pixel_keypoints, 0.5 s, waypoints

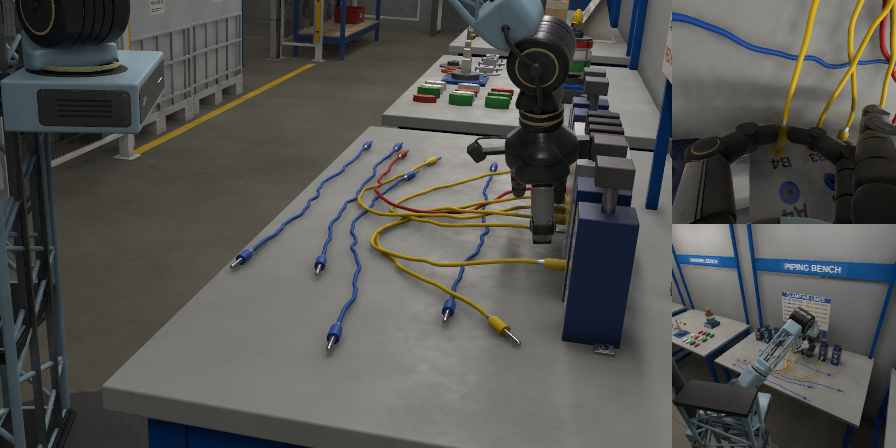R 306 6 1264, 13 82 55, 16 -57 81, 8, tips 0 -19 158, 30 108 170, 0 13 160, -30 95 176. Base. Camera 1293, 4 -94 -33

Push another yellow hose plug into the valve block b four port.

R686411505700521500695499507t500494500i500500499m500506500r500500500 B500500500
